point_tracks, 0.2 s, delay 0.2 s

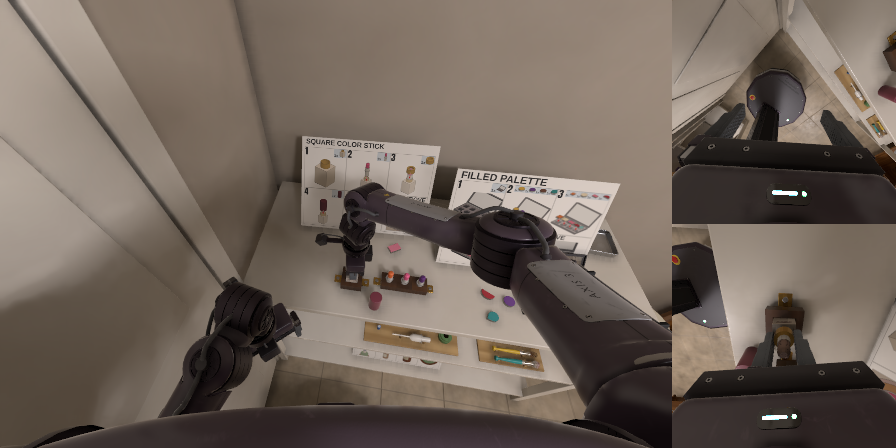R 49 133 823, 0 61 79, 2 -79 61, 27. L -134 252 586, 0 61 79, 84 -43 32, 110. Base. Camera 1634, 0 -61 -80
0: (354.4, 246.8, 0.727)
1: (352.1, 276.8, 0.808)
2: (351.9, 262.1, 0.837)
10: (257.0, 327.5, 0.491)
11: (298.0, 328.5, 0.607)
12: (239.9, 364.6, 0.565)
base: (0.000, 0.000, 0.000)

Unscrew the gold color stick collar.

0: (354.2, 247.0, 0.726)
1: (354.5, 271.6, 0.818)
2: (349.2, 267.3, 0.826)
10: (256.7, 327.4, 0.491)
11: (297.8, 328.5, 0.607)
12: (239.7, 364.5, 0.565)
